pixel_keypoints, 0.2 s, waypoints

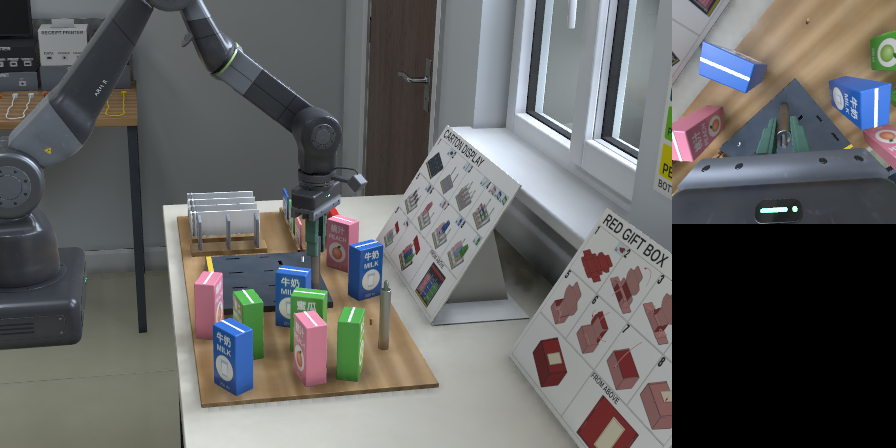R -38 44 1767, -2 94 35, -44 31 -84, 17. Base. Camera 1575, 2 -94 -35

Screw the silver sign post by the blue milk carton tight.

R481443500485532496473536505 B500500500
